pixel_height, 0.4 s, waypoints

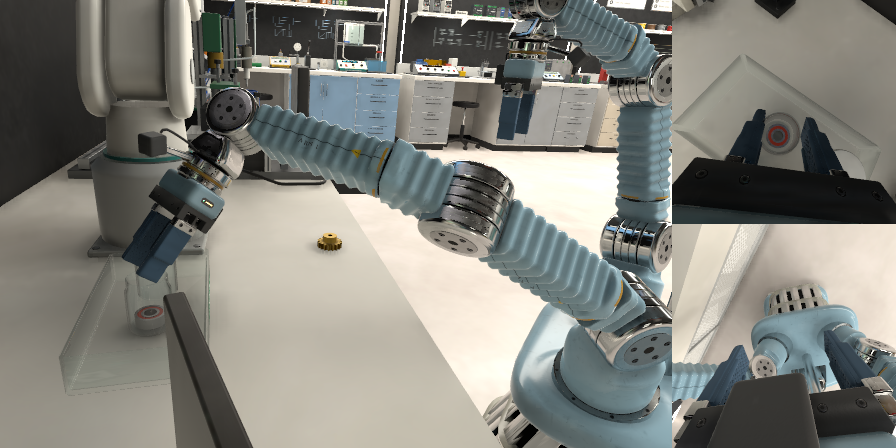R 338 112 855, 0 100 0, 57 0 82, 94. L -235 262 530, -49 77 -41, -65 -1 76, 45. Camera 359, 2 35 94, 100 -5 0

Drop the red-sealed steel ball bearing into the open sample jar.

R513129248500500500500 L147238127500500500539
